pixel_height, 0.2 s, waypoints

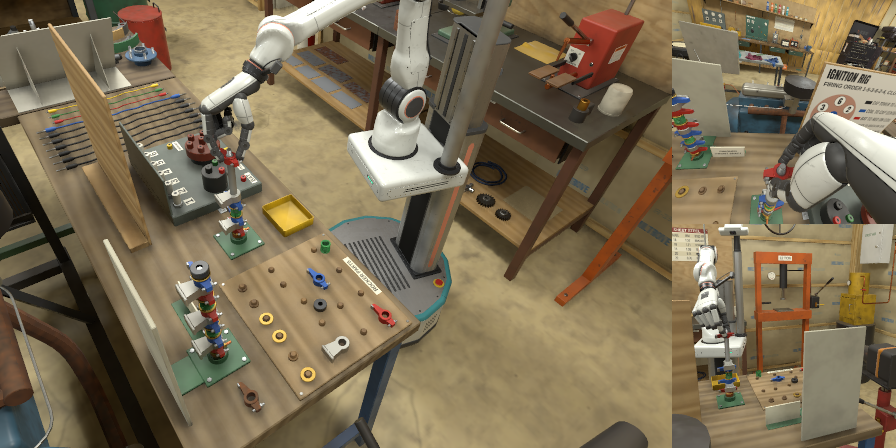R -210 681 905, 9 92 -38, -97 0 -22, 12, tips 22 42 176, 22 88 178, 10 64 89, -14 60 79, -31 59 72. Base. Camera 983, 5 71 71, 100 -8 0

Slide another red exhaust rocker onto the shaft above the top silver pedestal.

R230168254500498500488t501512497i502487497m500500500r500500499l501500500 B500500500
